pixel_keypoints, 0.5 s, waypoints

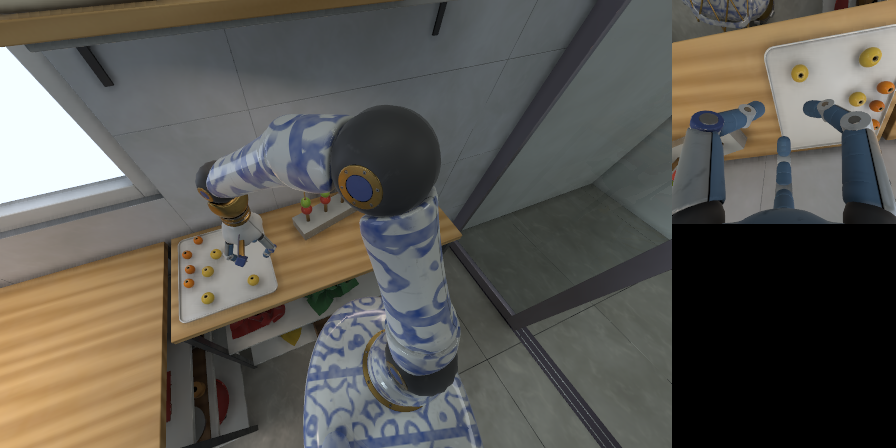R -214 67 642, -3 56 83, -95 -27 14, 51, tips 0 -33 146, 29 17 147, -29 16 146. Base. Camera 698, 0 -58 -81

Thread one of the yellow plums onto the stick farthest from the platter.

R400543579425577568403571561t500500500i500500500m501500500 B500500500
